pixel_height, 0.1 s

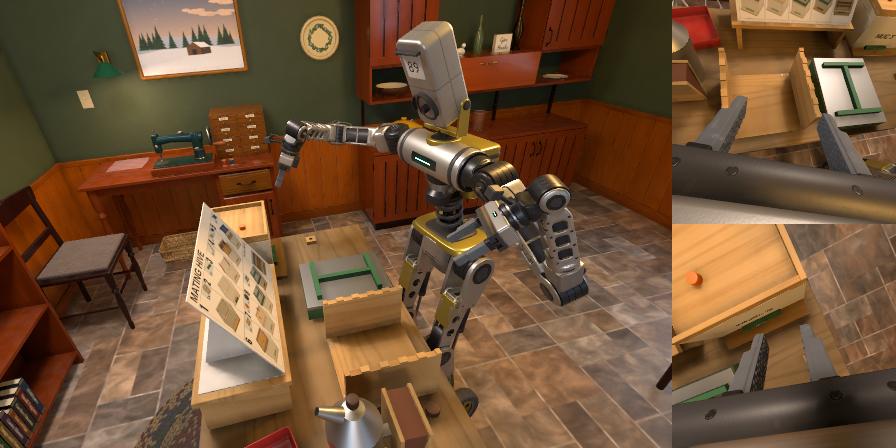R -241 538 1237, -41 91 -1, -1 1 100, 34. L 242 468 661, -76 64 9, 10 -2 99, 74. Base. Camera 826, -3 51 86, 100 5 0

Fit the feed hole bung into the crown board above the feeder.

R288176287501507499500 L466265319488505485497 B500500500
